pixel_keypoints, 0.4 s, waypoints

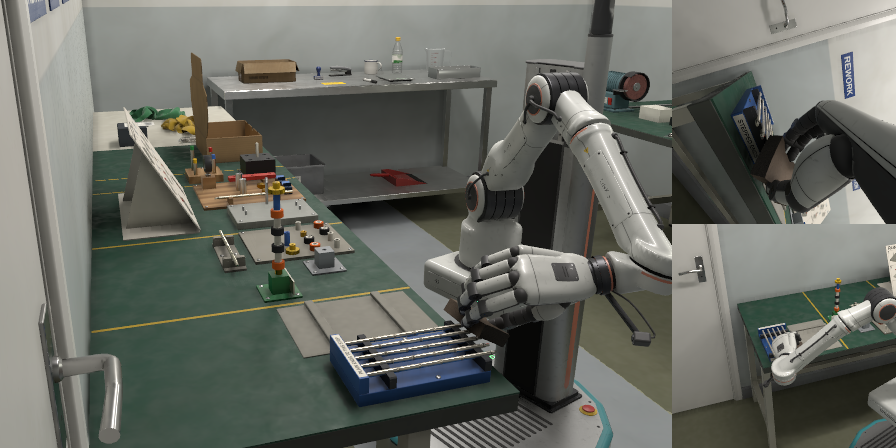R 252 165 1178, -65 47 60, -76 -31 -57, 44, tips 21 32 177, 30 98 178, 5 97 178, -18 90 173, -39 93 155. Base. Camera 600, 0 -94 -33

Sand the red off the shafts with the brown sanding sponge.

R687577531644633521625622530t501506499i500497500m500498499r500501500l500501500 B500500500
